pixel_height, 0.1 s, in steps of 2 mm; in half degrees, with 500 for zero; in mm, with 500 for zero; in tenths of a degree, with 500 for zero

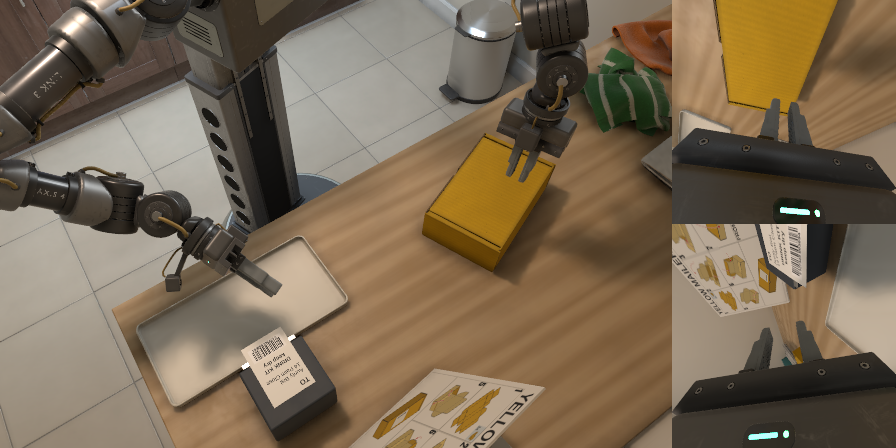R -144 824 422, 79 43 -44, -29 89 35, 34. L 285 792 623, -12 98 -18, 82 0 -57, 13. Base. Camera 1825, -4 83 55, 100 5 0

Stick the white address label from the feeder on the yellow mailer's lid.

R243305502491505492499 L517170517
